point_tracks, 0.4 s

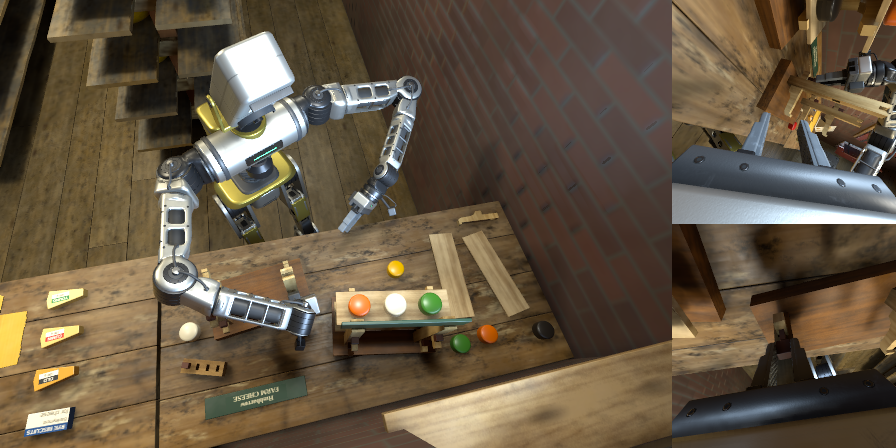R -119 231 973, -17 3 98, -95 27 -17, 19. L 28 12 1040, -60 78 19, -33 -2 -94, 39. Base. Camera 1119, 4 -43 -90
0: (297.3, 310.2, 0.855)
1: (301.2, 298.7, 0.977)
2: (288.5, 302.8, 0.970)
10: (367.2, 196.7, 1.017)
11: (341.0, 226.6, 1.012)
12: (346.7, 226.8, 1.068)
base: (0.000, 0.000, 0.000)

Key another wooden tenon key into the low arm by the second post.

0: (297.5, 310.9, 0.865)
1: (298.4, 300.5, 0.984)
2: (291.9, 302.6, 0.981)
